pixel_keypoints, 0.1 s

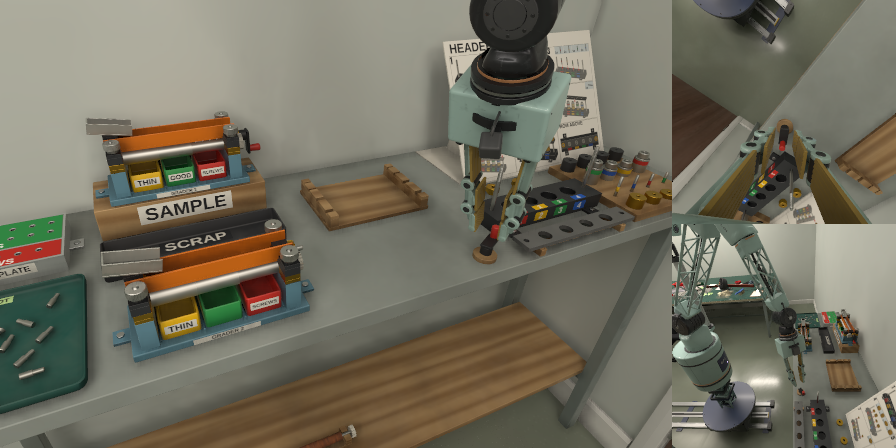R 241 -8 714, 16 67 73, -81 -33 48, 34. Base. Camera 472, 3 -83 -56

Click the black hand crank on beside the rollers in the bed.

R659422527668514525636497524 B500500500
